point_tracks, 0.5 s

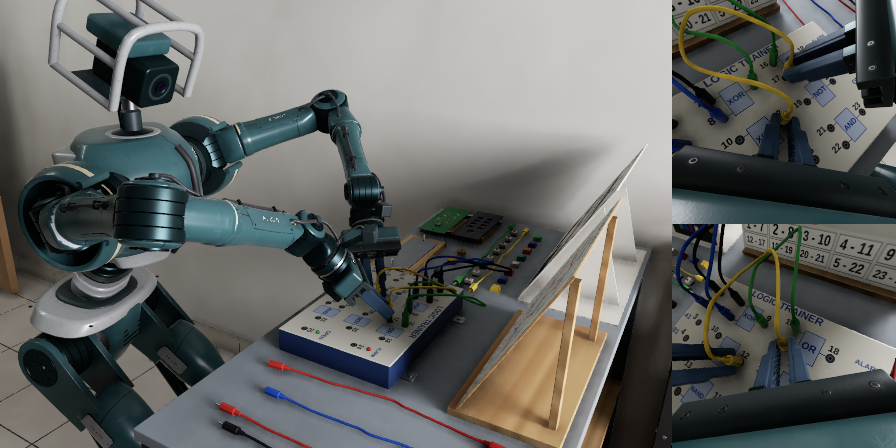R 86 149 1088, 69 64 34, 14 35 -93, 11. L 76 127 1164, 11 93 -36, -99 7 -13, 11. Base. Camera 600, 0 -93 -36
0: (337.1, 265.6, 1.048)
1: (382.0, 303.3, 1.103)
2: (385.7, 311.7, 1.074)
10: (367.2, 230.8, 1.206)
11: (367.3, 290.7, 1.162)
12: (383.6, 289.3, 1.166)
base: (0.000, 0.000, 0.000)

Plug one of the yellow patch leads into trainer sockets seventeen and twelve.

0: (337.8, 275.1, 1.054)
1: (382.7, 313.8, 1.104)
2: (385.1, 319.3, 1.086)
10: (367.6, 238.9, 1.212)
11: (370.1, 298.7, 1.168)
12: (380.6, 297.8, 1.171)
